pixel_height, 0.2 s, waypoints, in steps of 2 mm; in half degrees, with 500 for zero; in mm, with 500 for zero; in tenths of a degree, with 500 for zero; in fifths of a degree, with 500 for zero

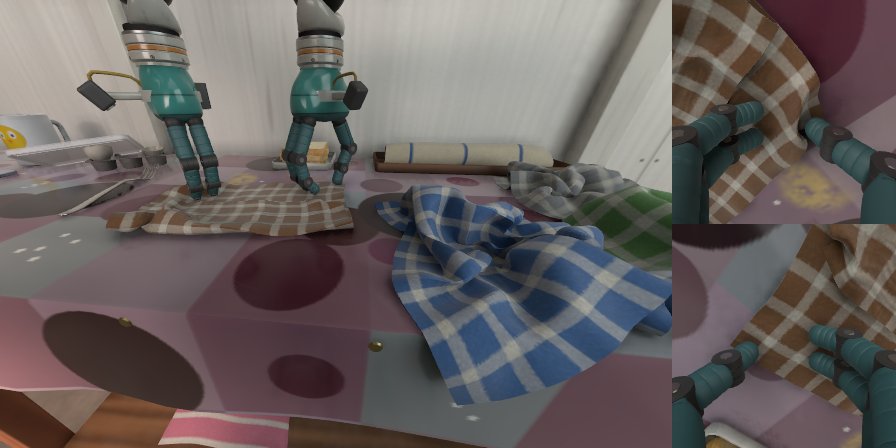R -20 109 352, 0 100 0, -77 0 -64, 38, tips 0 -28 145, 12 26 146, -12 27 146. L -210 110 330, 0 100 0, -66 0 75, 31, tips 0 25 145, 12 -23 146, -12 -23 146. Base. Head 6 29. Camera 927, 0 48 88, 100 0 0

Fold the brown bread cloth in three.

R323181407500500500501t500500500i500501501m500501501 L198185407500500500501t500500501i500498501m500499500 B500500500 E500500
